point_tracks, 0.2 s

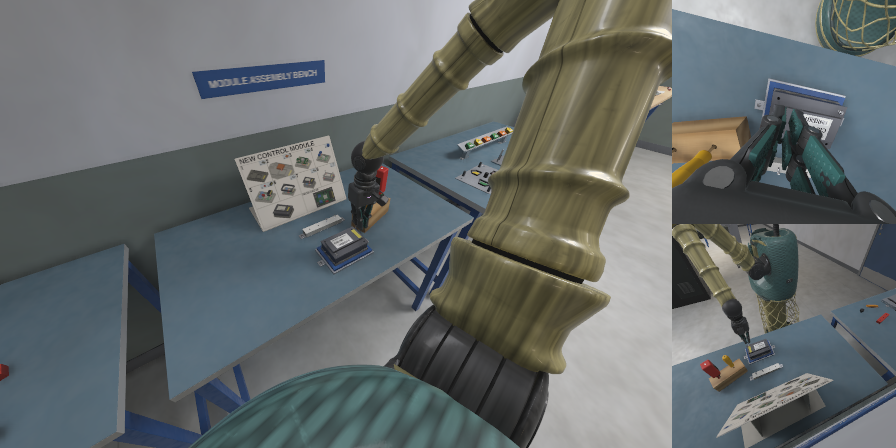R 82 -9 775, -1 74 68, -88 32 -36, 8. Base. Head -43 42. Camera 1514, 0 -74 -67
0: (362.5, 190.7, 0.694)
1: (362.7, 218.9, 0.780)
2: (355.8, 221.5, 0.770)
base: (0.000, 0.000, 0.000)
head: (-0.751, 0.734)

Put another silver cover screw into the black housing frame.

0: (372.5, 195.8, 0.681)
1: (370.9, 224.3, 0.766)
2: (366.0, 226.3, 0.759)
head: (-0.749, 0.734)
